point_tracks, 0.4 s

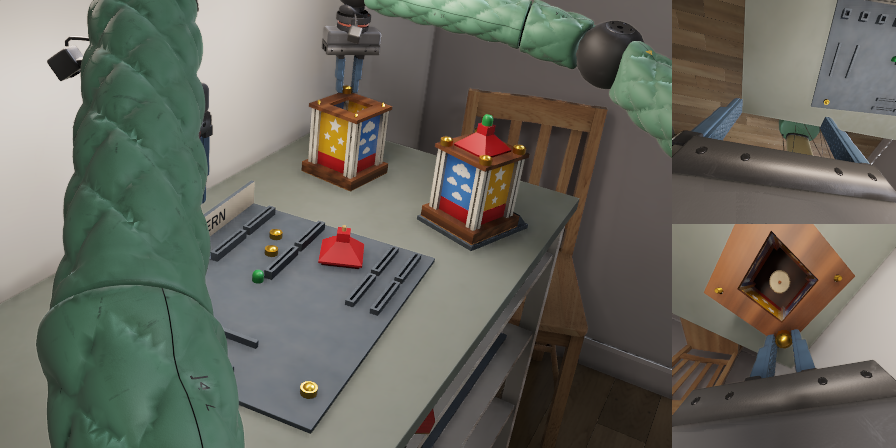R 23 -288 1644, -8 87 48, -97 5 -26, 22. L -174 -11 754, -8 87 48, 52 -37 77, 110. Base. Camera 709, 8 -87 -48
0: (351.5, 28.1, 1.587)
1: (355.7, 85.0, 1.650)
2: (336.3, 85.0, 1.639)
10: (149.2, 91.7, 0.696)
11: (197.6, 188.0, 0.804)
12: (102.4, 237.4, 0.704)
base: (0.000, 0.000, 0.000)

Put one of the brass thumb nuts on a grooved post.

0: (351.7, 28.0, 1.586)
1: (353.5, 87.2, 1.635)
2: (339.4, 82.7, 1.653)
10: (149.0, 91.8, 0.696)
11: (197.4, 188.0, 0.804)
12: (102.2, 237.5, 0.704)
